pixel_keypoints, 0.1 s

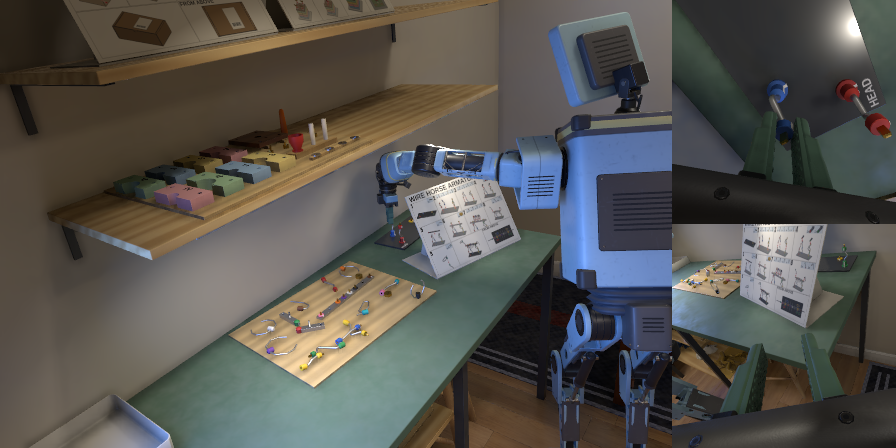R 979 -180 1778, -91 35 23, 9 -38 92, 32. L 217 -16 2052, 10 92 37, 14 36 -92, 15. Base. Camera 916, -12 -91 -40

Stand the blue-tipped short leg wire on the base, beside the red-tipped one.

R815402500782424500776418500 L551450500553494504552491497 B500500500
